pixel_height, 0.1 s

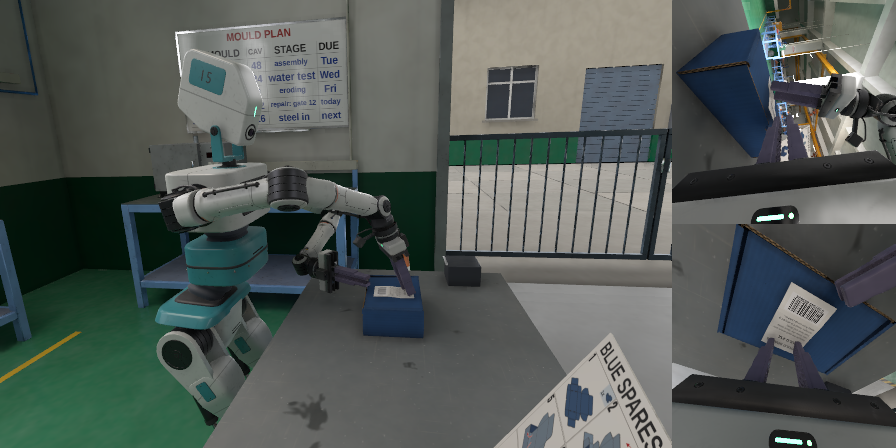R 192 448 1040, 34 94 6, -18 0 98, 36. L 71 438 1079, 78 0 -63, 0 -100 0, 10. Base. Camera 544, -1 23 97, 100 4 0

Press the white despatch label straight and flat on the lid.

R407287093501500501499 L359277109500500500540 B500500500
